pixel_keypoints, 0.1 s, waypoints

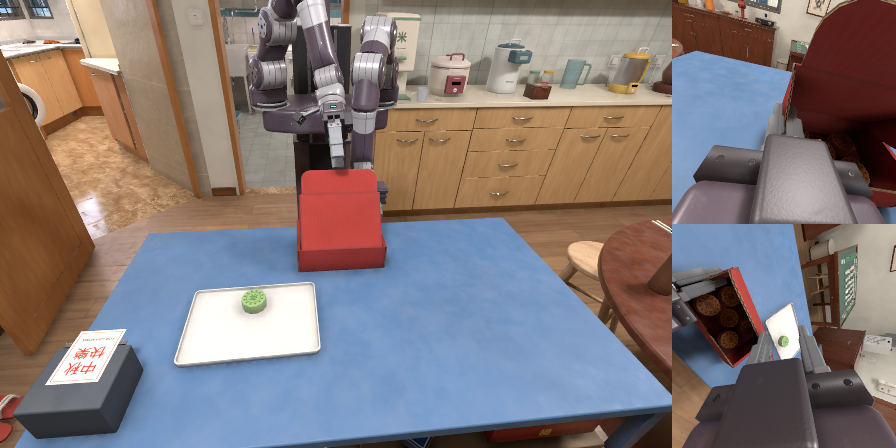R 4 -155 792, 10 95 -30, -2 -30 -95, 41. L 103 -23 867, 12 65 -75, -99 5 -12, 6. Base. Camera 566, 1 -83 -55

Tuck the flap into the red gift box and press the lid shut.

R500364542504435543504419546 L530445500536485500543485499 B500500500
